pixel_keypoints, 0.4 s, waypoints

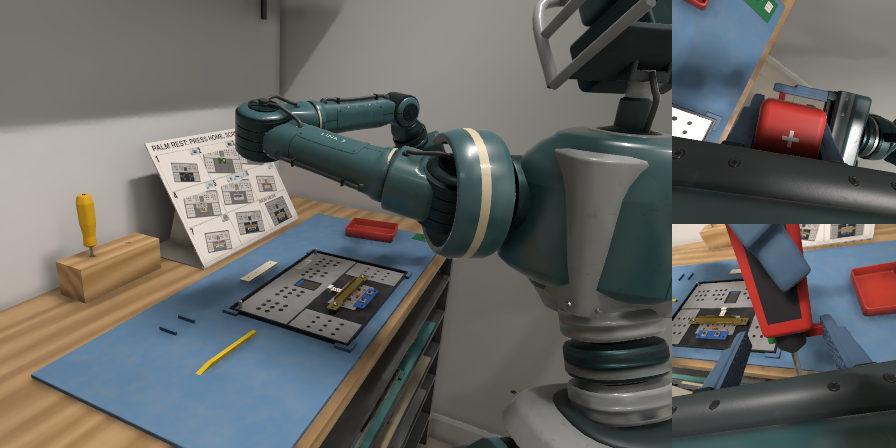R 230 -20 1044, -91 31 26, 16 -32 93, 74. L 210 -82 1044, 42 68 61, 91 -32 -27, 42. Base. Camera 458, 5 -94 -33

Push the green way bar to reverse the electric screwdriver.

R655462488602498492600480486 L576380499605436501582448498 B500500500
